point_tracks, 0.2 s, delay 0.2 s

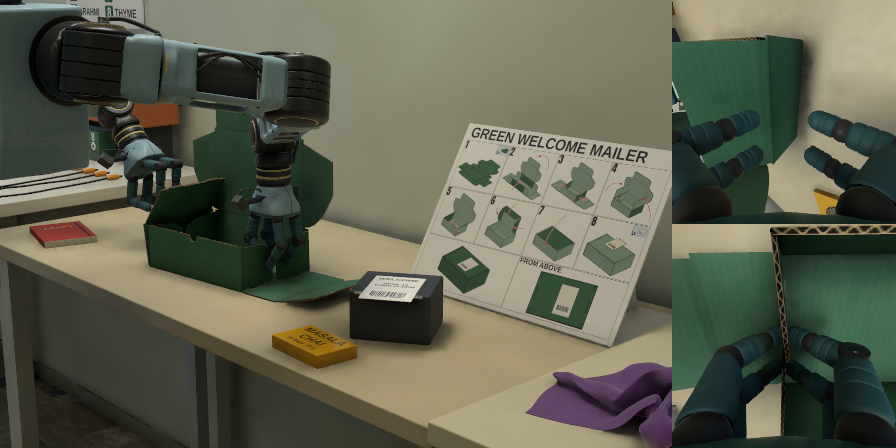R -104 61 1828, 1 97 24, -74 -15 66, 0, tips 18 -4 130, 19 9 127, -19 6 127, -19 -8 128. L -323 -36 2001, 47 85 -24, -57 50 66, 36, tips 19 26 111, 19 -26 111, -19 -26 111, -19 26 111. Base. Camera 524, -1 -97 -23
0: (272.9, 190.5, 1.799)
1: (278.7, 259.6, 1.821)
2: (270.5, 257.6, 1.834)
3: (0.018, -0.004, 0.130)
4: (0.019, 0.009, 0.127)
5: (-0.019, 0.006, 0.127)
6: (-0.019, -0.008, 0.128)
10: (136.8, 151.2, 2.029)
11: (157.2, 211.6, 2.019)
12: (170.9, 196.4, 1.982)
13: (0.019, 0.026, 0.111)
14: (0.019, -0.026, 0.111)
15: (-0.019, -0.026, 0.111)
16: (-0.019, 0.026, 0.111)
base: (0.000, 0.000, 0.000)

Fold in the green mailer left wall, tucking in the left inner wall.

0: (274.0, 191.1, 1.800)
1: (279.4, 260.1, 1.821)
2: (271.3, 258.1, 1.835)
3: (0.019, 0.005, 0.126)
4: (0.019, -0.001, 0.123)
5: (-0.019, -0.003, 0.123)
6: (-0.019, 0.002, 0.124)
10: (158.0, 158.8, 1.990)
11: (173.9, 222.4, 1.992)
12: (189.8, 210.7, 1.953)
13: (0.019, 0.027, 0.111)
14: (0.019, -0.027, 0.110)
15: (-0.019, -0.027, 0.111)
